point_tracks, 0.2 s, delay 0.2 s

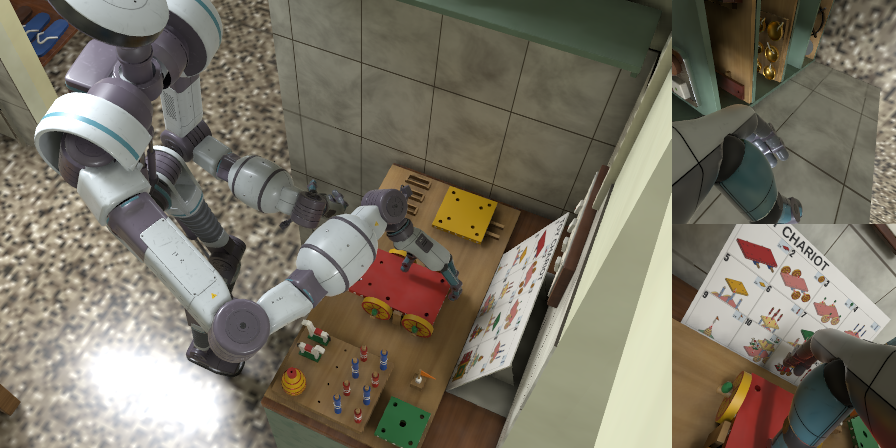R 232 136 1834, 7 65 76, 82 40 -41, 119, tips 22 -13 152, 34 130 154, 9 127 155. L -39 -101 2292, -15 -59 79, -73 -48 -49, 56, tips 22 -19 153, 30 -96 155, 6 -96 154. Base. Camera 2585, -3 -54 -84
0: (430.6, 247.8, 1.743)
1: (404.9, 266.2, 1.863)
2: (454.1, 290.3, 1.805)
3: (0.022, -0.013, 0.152)
4: (0.034, 0.130, 0.154)
5: (0.009, 0.127, 0.155)
10: (327.6, 212.9, 2.197)
11: (313.0, 184.0, 2.273)
12: (331.2, 196.4, 2.311)
13: (0.022, -0.019, 0.153)
14: (0.030, -0.096, 0.155)
15: (0.006, -0.096, 0.154)
base: (0.000, 0.000, 0.000)

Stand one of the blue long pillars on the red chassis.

0: (426.5, 254.3, 1.728)
1: (402.1, 272.7, 1.846)
2: (448.7, 295.5, 1.795)
3: (0.022, -0.004, 0.153)
4: (0.034, 0.123, 0.155)
5: (0.009, 0.124, 0.154)
13: (0.022, -0.020, 0.153)
